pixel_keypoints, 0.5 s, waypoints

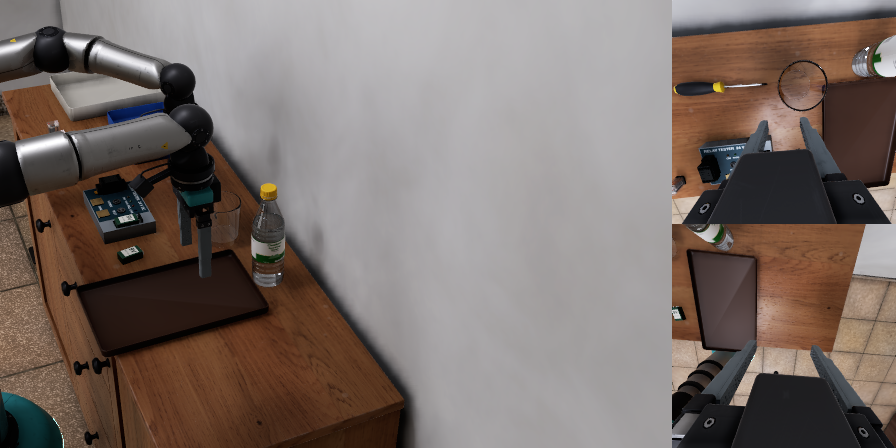R -224 47 1486, -5 82 57, 45 53 -72, 80. L -293 -82 1898, 4 83 56, 44 49 -75, 46. Camera 1160, 5 -82 -57

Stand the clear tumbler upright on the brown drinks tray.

R357448500 L357360506375445508364424508
